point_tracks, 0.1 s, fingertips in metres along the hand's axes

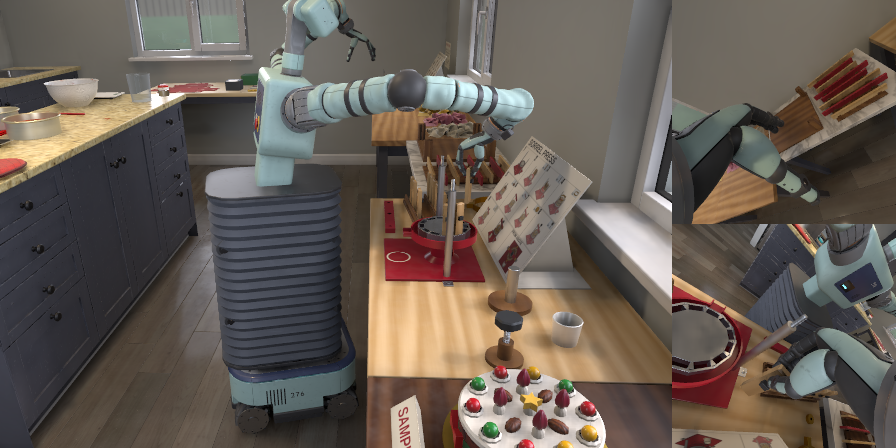R 351 -137 1394, 2 92 39, -90 -15 41, 5, tips 13 30 104, 17 48 105, 4 47 105. L 96 -636 2035, 2 92 39, -98 9 -18, 81, tips 13 10 103, 18 -89 104, 3 -90 105. Base. Camera 629, -2 -92 -39
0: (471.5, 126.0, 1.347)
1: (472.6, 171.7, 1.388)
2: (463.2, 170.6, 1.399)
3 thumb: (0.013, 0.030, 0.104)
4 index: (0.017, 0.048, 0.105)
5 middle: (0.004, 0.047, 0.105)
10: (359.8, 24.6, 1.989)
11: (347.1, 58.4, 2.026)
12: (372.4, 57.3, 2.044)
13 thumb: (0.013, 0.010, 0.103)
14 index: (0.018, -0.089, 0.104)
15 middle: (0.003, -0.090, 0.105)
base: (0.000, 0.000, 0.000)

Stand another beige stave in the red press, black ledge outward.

0: (472.7, 132.9, 1.296)
1: (472.4, 180.1, 1.338)
2: (464.7, 179.0, 1.347)
3 thumb: (0.014, 0.043, 0.100)
4 index: (0.017, 0.039, 0.101)
5 middle: (0.004, 0.041, 0.103)
10: (359.7, 24.6, 1.989)
11: (347.0, 58.3, 2.026)
12: (372.4, 57.3, 2.044)
